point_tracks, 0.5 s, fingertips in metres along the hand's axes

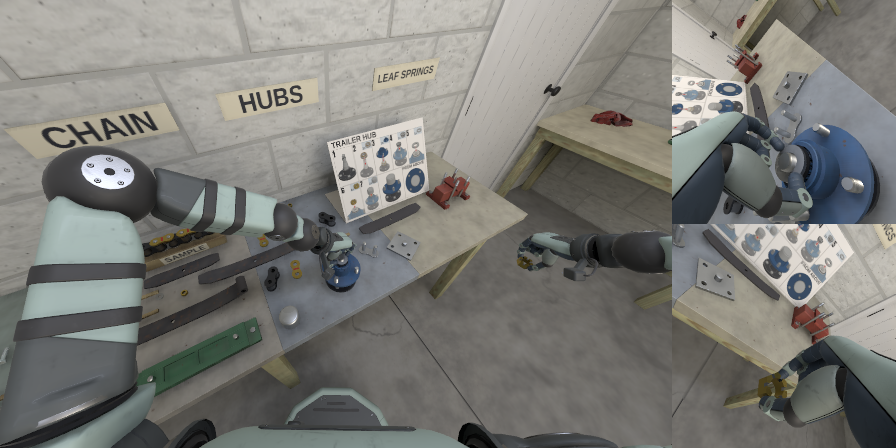R 473 93 555, 0 67 74, -17 -73 66, 12, tips 12 23 104, 12 57 105, 5 38 53, -8 36 47. L 15 100 634, 1 66 75, -78 47 -41, 18, tips 14 -18 91, 14 -61 92, 5 -38 53, -8 -36 48. Base. Camera 646, 0 -67 -75
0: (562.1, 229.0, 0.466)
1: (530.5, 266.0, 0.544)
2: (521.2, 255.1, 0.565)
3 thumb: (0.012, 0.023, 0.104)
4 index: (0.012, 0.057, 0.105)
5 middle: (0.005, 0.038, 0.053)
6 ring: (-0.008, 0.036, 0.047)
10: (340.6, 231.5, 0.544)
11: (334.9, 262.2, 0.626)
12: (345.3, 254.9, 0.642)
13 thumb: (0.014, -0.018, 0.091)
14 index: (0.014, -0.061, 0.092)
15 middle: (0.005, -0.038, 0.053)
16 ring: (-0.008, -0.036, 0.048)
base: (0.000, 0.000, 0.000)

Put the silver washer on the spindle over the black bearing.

0: (562.0, 228.9, 0.466)
1: (528.7, 263.8, 0.548)
2: (522.8, 257.0, 0.562)
3 thumb: (0.014, 0.037, 0.100)
4 index: (0.014, 0.043, 0.101)
6 ring: (-0.008, 0.035, 0.047)
10: (340.2, 231.7, 0.545)
11: (333.9, 262.8, 0.626)
12: (345.6, 254.6, 0.643)
13 thumb: (0.013, -0.014, 0.091)
14 index: (0.013, -0.065, 0.092)
15 middle: (0.005, -0.037, 0.057)
16 ring: (-0.008, -0.035, 0.051)
